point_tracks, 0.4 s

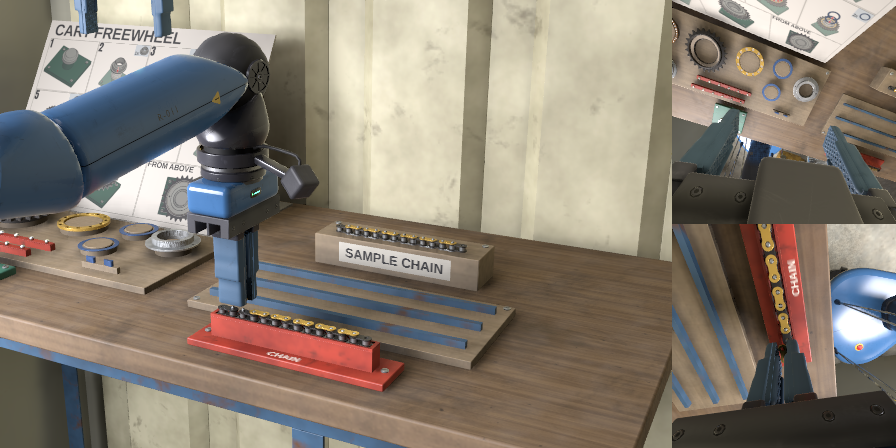R -101 67 950, 0 95 32, -46 29 -84, 9. L -266 -251 1163, 0 95 31, 95 10 -29, 94. Base. Camera 420, 0 -95 -31
0: (232.7, 176.2, 0.912)
1: (244.5, 283.8, 0.962)
2: (229.1, 293.4, 0.938)
10: (117.3, -76.3, 1.125)
11: (164.9, 25.4, 1.146)
12: (84.5, 22.3, 1.179)
base: (0.000, 0.000, 0.000)

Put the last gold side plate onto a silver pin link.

0: (232.7, 180.1, 0.907)
1: (244.2, 288.7, 0.956)
2: (229.8, 297.7, 0.933)
10: (117.7, -75.6, 1.127)
11: (165.3, 26.0, 1.148)
12: (84.9, 22.9, 1.181)
